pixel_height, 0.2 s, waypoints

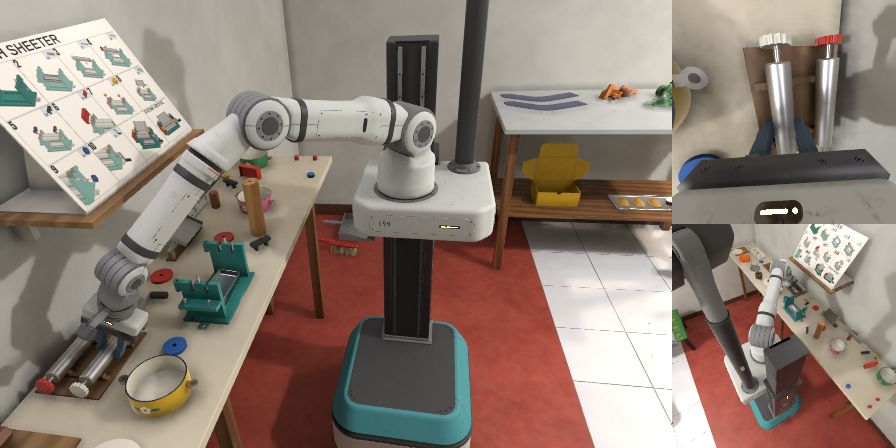R -509 680 693, -41 91 8, -89 -42 15, 29. Base. Camera 713, -3 51 86, 100 6 0

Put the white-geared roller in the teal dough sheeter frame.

R110347033500500500488 B500500500
